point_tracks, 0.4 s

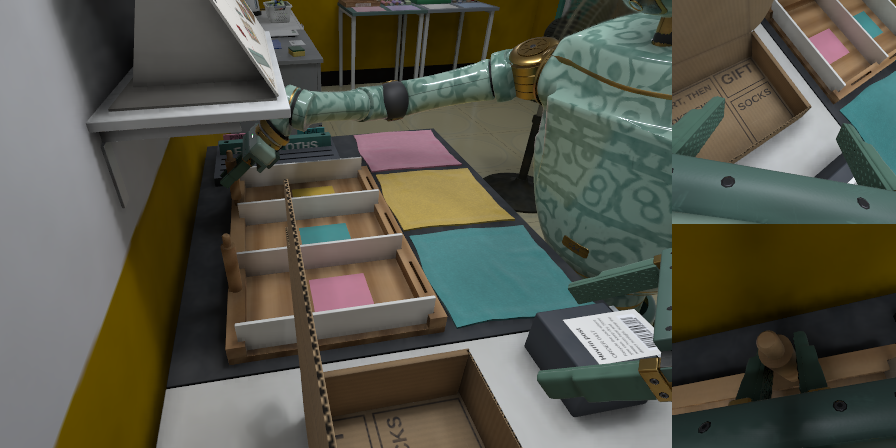R -228 -97 883, -73 63 27, -18 -55 81, 21. L 203 92 357, -57 36 74, 57 -47 67, 110. Base. Camera 522, -1 -82 -57
0: (265.5, 138.0, 0.850)
1: (226.4, 181.6, 0.867)
2: (227.0, 172.6, 0.900)
10: (758.7, 299.8, 0.268)
11: (586.0, 287.0, 0.400)
12: (556.4, 387.3, 0.313)
base: (0.000, 0.000, 0.000)

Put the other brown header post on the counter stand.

0: (265.5, 140.0, 0.853)
1: (226.6, 181.1, 0.878)
2: (226.9, 176.6, 0.894)
10: (758.9, 300.1, 0.268)
11: (586.0, 287.3, 0.400)
12: (556.5, 387.6, 0.313)
